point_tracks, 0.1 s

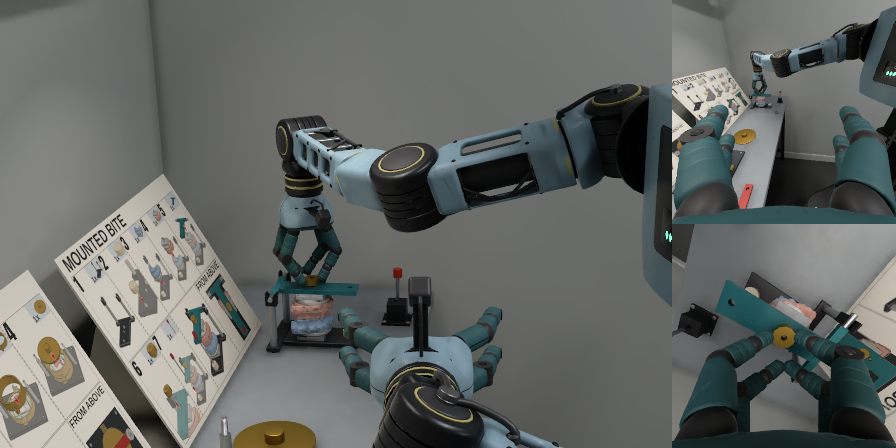R -46 78 1642, 3 95 30, -92 14 -36, 18, tips 19 -17 131, 19 17 131, -19 7 128, -19 -7 128. L 76 103 929, 7 -24 97, 100 -1 -7, 112, tips 19 66 131, 19 -66 131, -19 -66 131, -19 66 131. Base. Camera 679, -3 -95 -30
0: (303.6, 199.8, 1.606)
1: (317.3, 269.8, 1.649)
2: (295.1, 273.5, 1.635)
3: (0.019, -0.017, 0.131)
4: (0.019, 0.017, 0.131)
5: (-0.019, 0.007, 0.128)
6: (-0.019, -0.007, 0.128)
10: (421.0, 387.9, 0.813)
11: (492.0, 335.8, 0.924)
12: (346.6, 336.6, 0.934)
13: (0.019, 0.066, 0.131)
14: (0.019, -0.066, 0.131)
15: (-0.019, -0.066, 0.131)
16: (-0.019, 0.066, 0.131)
base: (0.000, 0.000, 0.000)

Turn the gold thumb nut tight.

0: (311.6, 200.6, 1.607)
1: (320.9, 272.9, 1.640)
2: (307.2, 272.0, 1.645)
3: (0.019, -0.009, 0.128)
4: (0.019, 0.003, 0.126)
5: (-0.019, 0.005, 0.127)
6: (-0.019, -0.005, 0.127)
10: (420.5, 387.9, 0.813)
11: (491.5, 335.7, 0.925)
12: (346.2, 336.5, 0.934)
